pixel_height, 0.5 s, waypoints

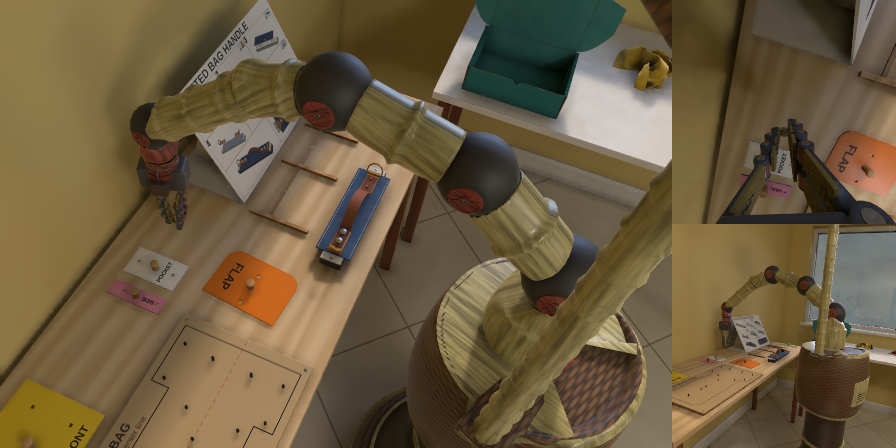R -277 1096 794, -1 100 0, 100 1 -7, 13. Base. Camera 1172, 5 81 58, 100 -7 0

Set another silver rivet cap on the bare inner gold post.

R262196092500495499494 B500500500
